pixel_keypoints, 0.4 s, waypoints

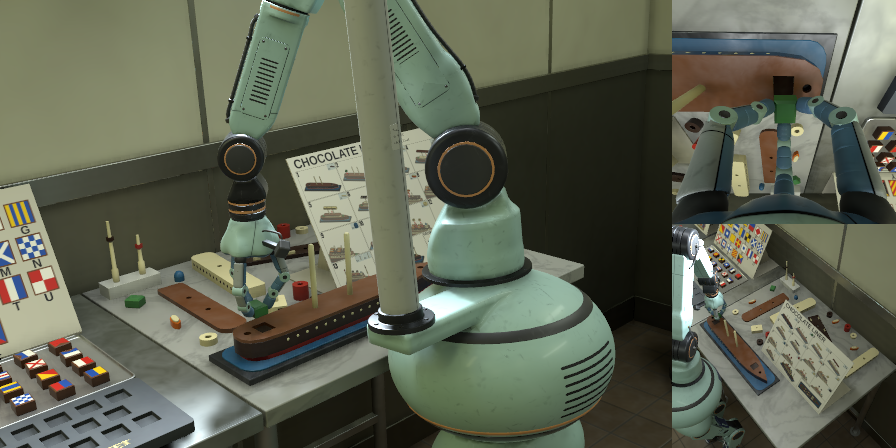R -134 129 1318, 5 95 31, -98 10 -16, 26, tips 0 -20 146, 20 12 148, -17 10 147. Base. Camera 1430, -6 -95 -30

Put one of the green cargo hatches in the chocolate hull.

R420524495435625493417629495t500504499i496497498m504498498
